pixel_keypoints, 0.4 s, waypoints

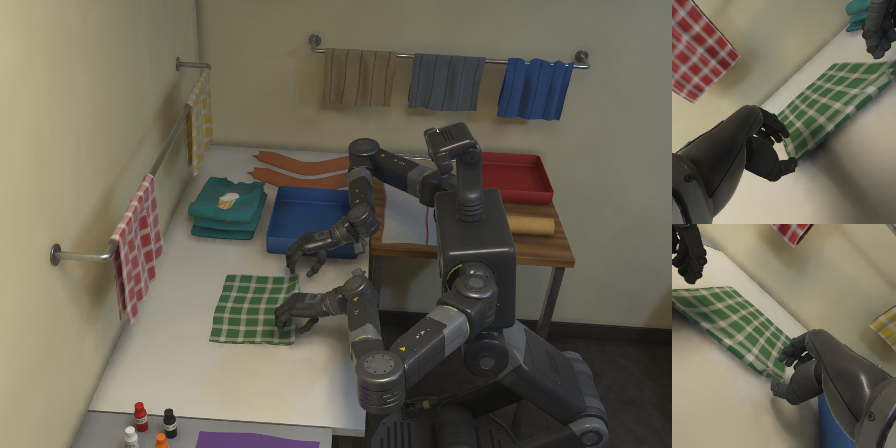R -94 129 1973, -38 80 47, -91 -25 -32, 32, tips 15 23 124, 21 71 126, 4 71 125, -13 70 122, -28 73 109. L -106 251 1788, -37 73 57, 90 44 2, 33, tips 15 -23 124, 21 -70 125, 4 -71 125, -12 -71 122, -28 -73 109. Base. Camera 1246, 4 -83 -55

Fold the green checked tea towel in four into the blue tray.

R470496480475550486455555479t500500500i500499500m500499500r500500500l500500500 L470581475473644472454630482t500500500m500500500r500500500l500500500 B500500500
